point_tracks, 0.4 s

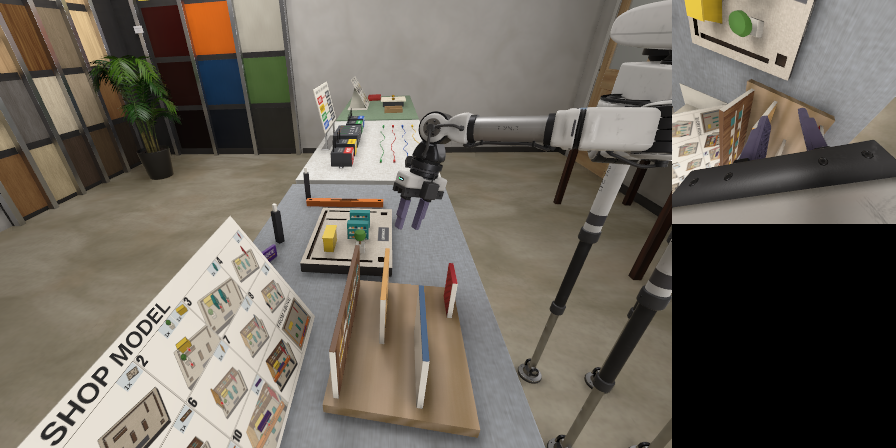R 173 -1 756, -20 91 36, 90 3 43, 40. Base. Camera 549, -5 -87 -49
0: (422.2, 174.2, 0.713)
1: (396.9, 222.3, 0.743)
2: (416.9, 223.1, 0.769)
base: (0.000, 0.000, 0.000)

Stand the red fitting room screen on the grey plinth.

0: (436.5, 180.4, 0.680)
1: (413.9, 232.4, 0.708)
2: (438.8, 234.0, 0.717)
